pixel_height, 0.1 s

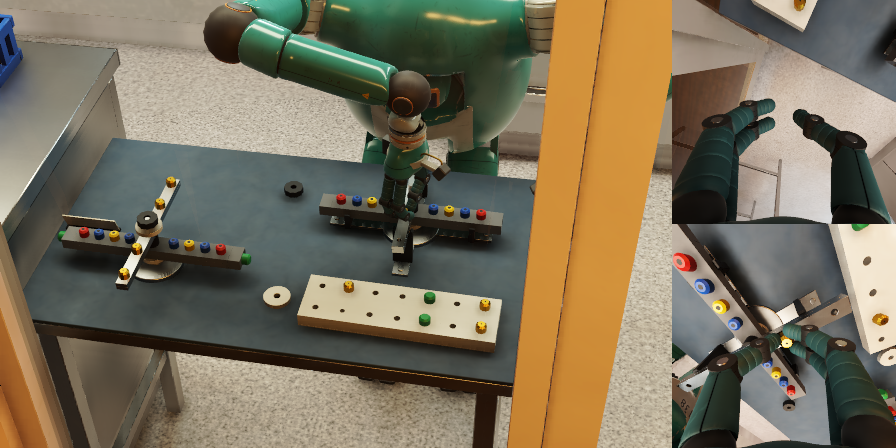R 75 1205 1393, 0 100 0, -63 0 -78, 5, tips 0 -12 144, 12 7 145, -12 13 147. L 328 1152 1236, -1 100 -4, -16 3 99, 19, tips 0 19 145, 12 -17 147, -12 -17 146. Base. Camera 1303, -2 66 75, 100 4 0

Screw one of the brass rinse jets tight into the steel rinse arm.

R406208098500507500495t500520490i500493497m500478490 L575243151500500500501t500500500i500500500m500500500 B500500500
